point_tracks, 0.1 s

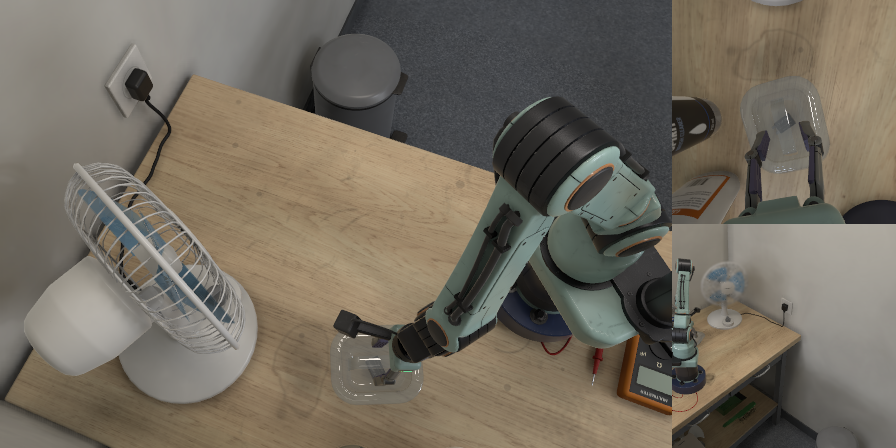R 62 187 802, -25 38 89, -3 -92 38, 40. Camera 885, -1 -38 -92
0: (412.5, 342.2, 0.695)
1: (381.5, 381.8, 0.790)
2: (378.9, 337.6, 0.813)

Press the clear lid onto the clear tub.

0: (415.8, 335.4, 0.646)
1: (382.3, 378.5, 0.741)
2: (379.5, 331.7, 0.764)
